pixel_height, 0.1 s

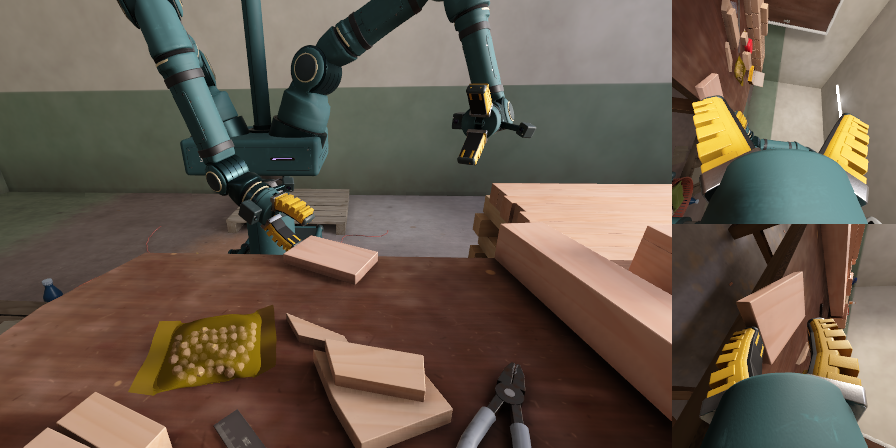R -74 266 586, 77 45 -45, 39 -89 -23, 49. L 250 86 650, -58 0 -82, 0 -100 0, 87. Camera 313, -1 40 92, 100 1 0

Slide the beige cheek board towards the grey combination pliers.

R308232047500500500499 L469126226
